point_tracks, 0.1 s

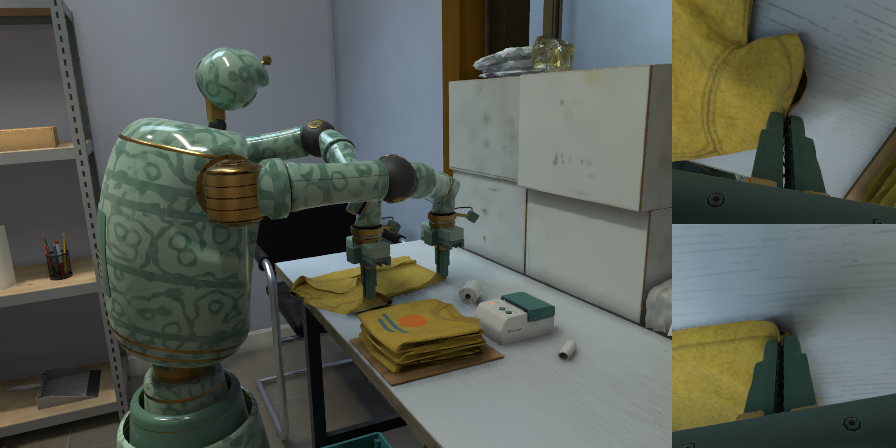R 268 119 1361, 5 97 25, 48 19 -85, 3. L 73 151 1187, 5 97 23, 48 18 -86, 4. Base. Camera 1228, -6 -97 -24
0: (441.0, 224.1, 1.331)
1: (438.3, 268.9, 1.371)
2: (444.3, 271.3, 1.351)
10: (366.3, 239.1, 1.159)
11: (371.1, 293.2, 1.177)
12: (365.4, 290.1, 1.198)
base: (0.000, 0.000, 0.000)

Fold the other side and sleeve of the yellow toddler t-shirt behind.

0: (439.6, 220.0, 1.335)
1: (436.5, 264.7, 1.375)
2: (443.2, 267.3, 1.353)
10: (363.3, 228.3, 1.165)
11: (368.0, 282.5, 1.182)
12: (361.8, 279.2, 1.205)
